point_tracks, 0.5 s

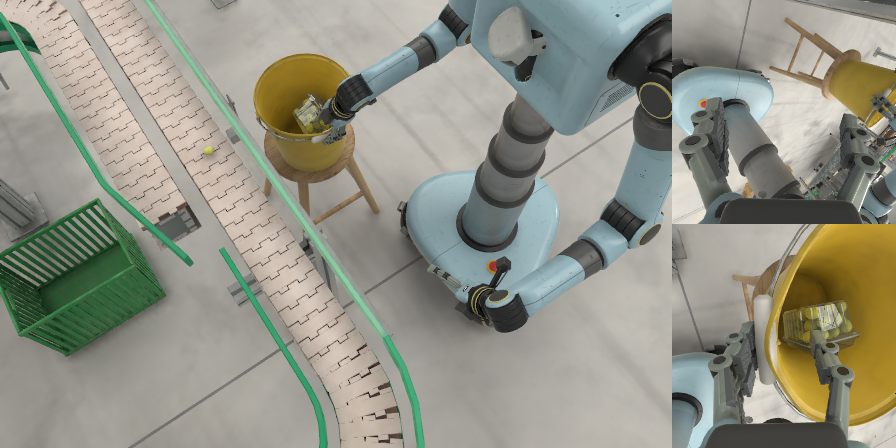R -30 -257 1622, -32 23 92, -46 -88 6, 54. L 260 141 1382, -31 -12 94, -71 -63 -32, 104. Camera 2064, -6 -41 -91
0: (338.4, 110.4, 1.512)
1: (330.1, 140.1, 1.620)
2: (317.5, 116.3, 1.624)
10: (475.1, 296.6, 1.269)
11: (429.9, 267.8, 1.362)
12: (464.7, 299.9, 1.401)

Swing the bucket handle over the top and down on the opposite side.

0: (341.9, 119.3, 1.523)
1: (331.0, 144.6, 1.635)
2: (318.9, 120.4, 1.631)
10: (475.0, 296.4, 1.269)
11: (429.8, 267.6, 1.362)
12: (464.6, 299.8, 1.401)
